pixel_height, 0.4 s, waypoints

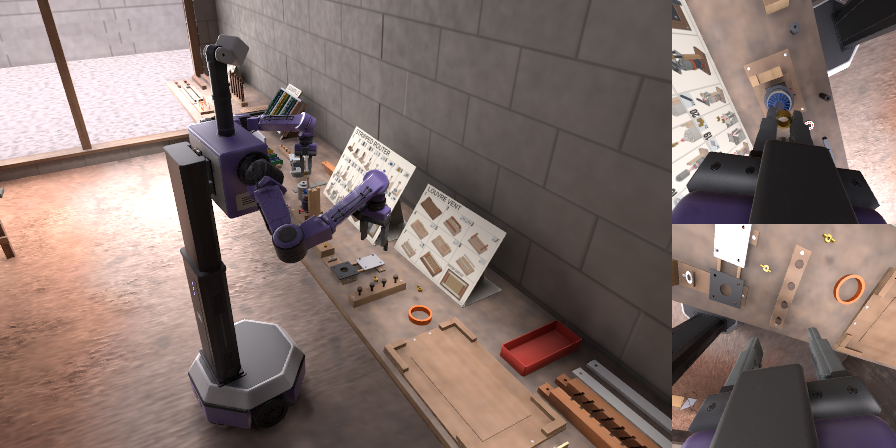R 119 879 1332, 0 100 0, 85 0 -53, 64. L -139 900 1902, -1 97 -23, -100 0 5, 21. Base. Camera 1131, 0 52 85, 100 1 0

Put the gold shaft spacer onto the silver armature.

R373237253 L306172222499500499479 B500500500
